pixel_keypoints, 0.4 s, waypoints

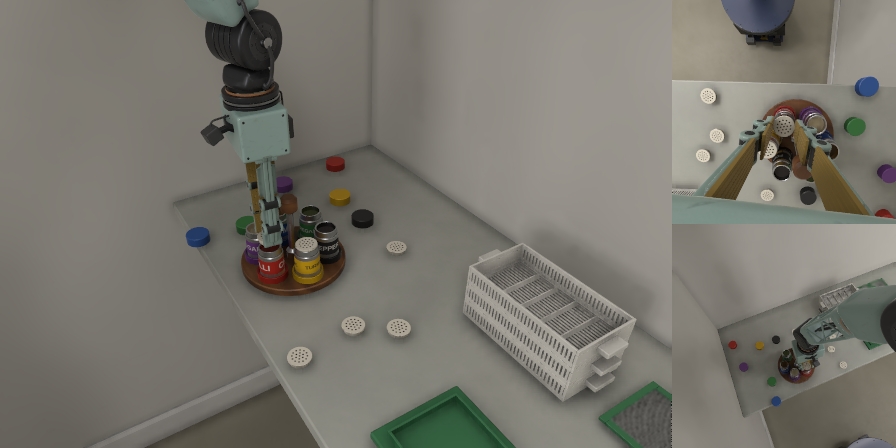R -126 4 988, 3 83 56, -40 -50 77, 40. Camera 694, -3 -82 -57

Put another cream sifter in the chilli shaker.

R424418503436515508427494500
